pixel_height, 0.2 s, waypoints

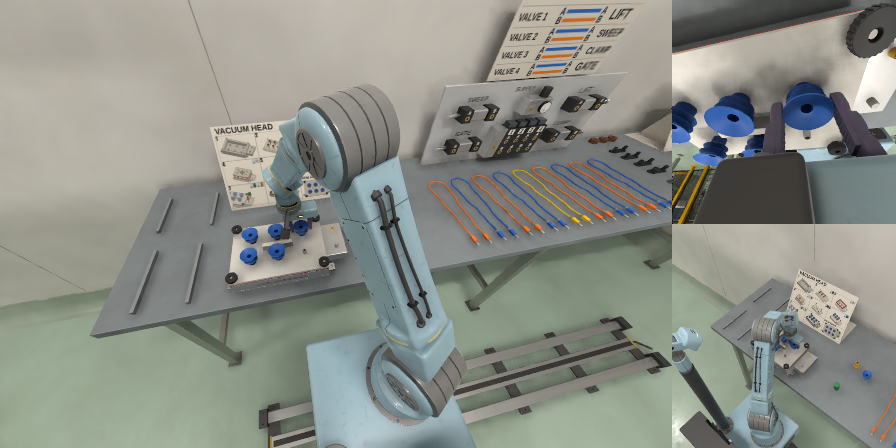R -132 533 454, -1 100 0, 97 1 24, 45. Base. Camera 624, 0 75 66, 100 0 0

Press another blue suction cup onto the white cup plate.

R293227092500500500490 B500500500
